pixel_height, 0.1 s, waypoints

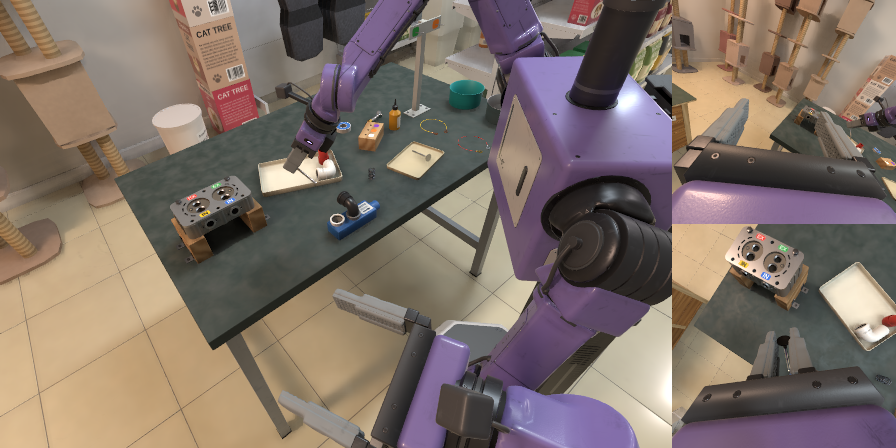R -130 472 669, -55 82 13, 21 -1 98, 19. L -37 330 164, -88 7 48, 46 -17 87, 94. Camera 695, -5 71 71, 100 8 0

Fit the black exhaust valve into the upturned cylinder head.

R289167224500487500481 L338366365500487500500
